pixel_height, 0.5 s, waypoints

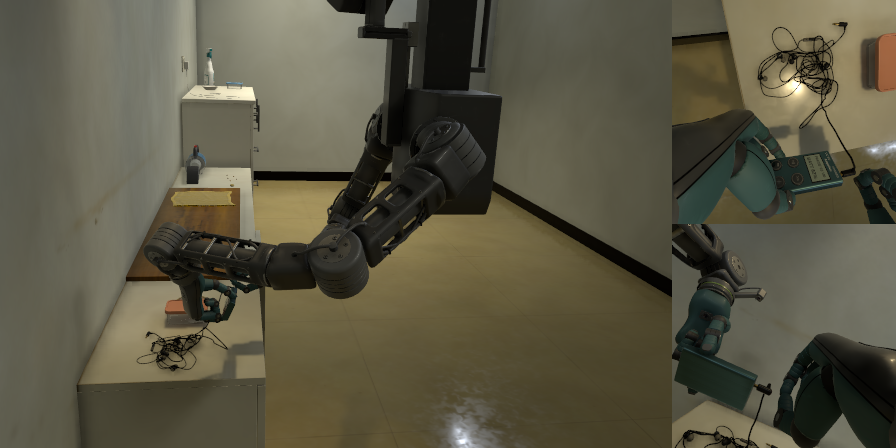R -225 559 1370, -71 64 -31, -66 -75 -4, 0, tips 17 39 106, 20 51 107, 7 44 68, -10 41 60. L -220 560 1266, 72 37 58, 36 -92 15, 22, tips 9 -25 123, 15 -79 125, 6 -45 62, -10 -43 56. Base. Camera 715, 1 28 96, 100 -4 0

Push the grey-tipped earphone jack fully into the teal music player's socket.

R231284155500500500501t500502499i500499500m500500499r500500500 L226303155500500500484t506469489i505538489m500500501r500500500 B500500500
